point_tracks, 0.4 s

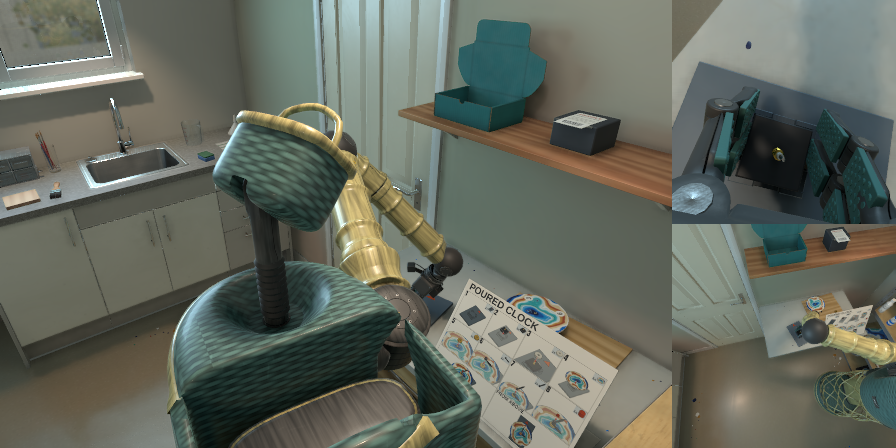R 246 249 1574, -38 59 71, 65 -38 66, 54. Base. Camera 1060, -4 -87 -49
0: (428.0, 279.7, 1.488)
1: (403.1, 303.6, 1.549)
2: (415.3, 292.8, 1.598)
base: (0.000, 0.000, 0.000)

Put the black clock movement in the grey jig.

0: (427.9, 279.7, 1.488)
1: (402.1, 304.4, 1.545)
2: (416.2, 292.0, 1.601)
